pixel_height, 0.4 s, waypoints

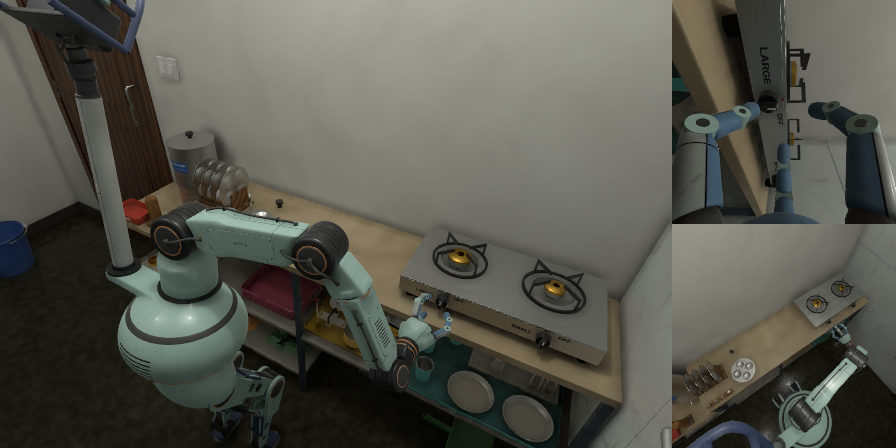R 280 829 749, 57 3 82, 44 -85 -28, 63, tips 0 -40 146, 34 20 147, -34 20 147. Base. Camera 917, 1 58 81, 100 -1 0

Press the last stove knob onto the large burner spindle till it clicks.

R431304125500499501501t500500500i500500500m500500500 B500500500
